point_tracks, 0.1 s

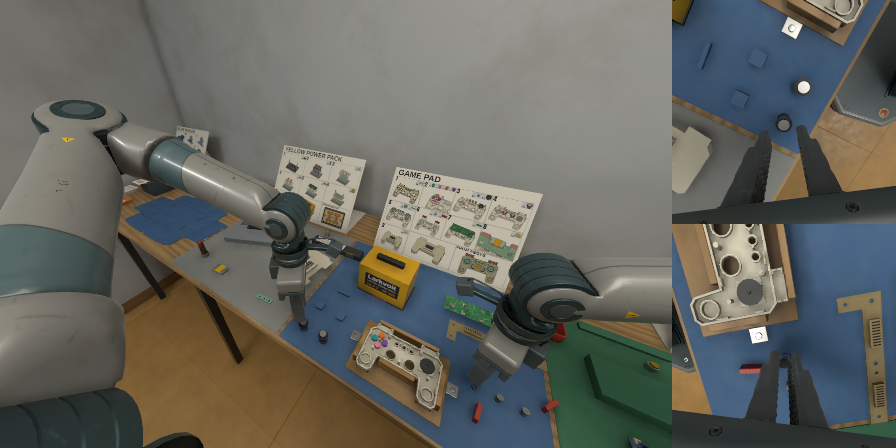R 280 296 442, 0 82 57, 77 -37 53, 11. L -85 202 532, 0 83 56, 7 56 -82, 31. Base. Camera 545, 0 -83 -56
0: (502.7, 340.8, 0.374)
1: (473.6, 378.5, 0.434)
2: (480.4, 367.2, 0.450)
10: (293.8, 272.6, 0.464)
11: (298.4, 317.9, 0.511)
12: (299.8, 298.9, 0.553)
base: (0.000, 0.000, 0.000)

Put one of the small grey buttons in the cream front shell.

0: (475.0, 318.4, 0.378)
1: (450.7, 359.1, 0.438)
2: (456.9, 348.5, 0.454)
10: (293.7, 272.5, 0.464)
11: (298.3, 317.9, 0.511)
12: (299.7, 298.9, 0.553)
